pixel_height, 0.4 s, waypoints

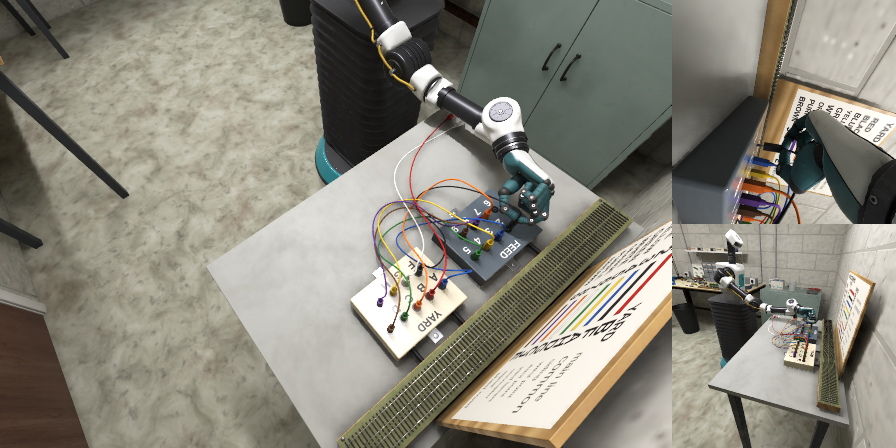R 326 616 324, -44 36 -82, 84 -15 -52, 0, tips 17 40 106, 19 55 108, 7 45 62, -10 43 55, -22 42 50. Base. Camera 694, -4 88 47, 100 5 0

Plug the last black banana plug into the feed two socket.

R512223076500500494500t502510495i501490494m500500500r500500500l500500500 B500500500
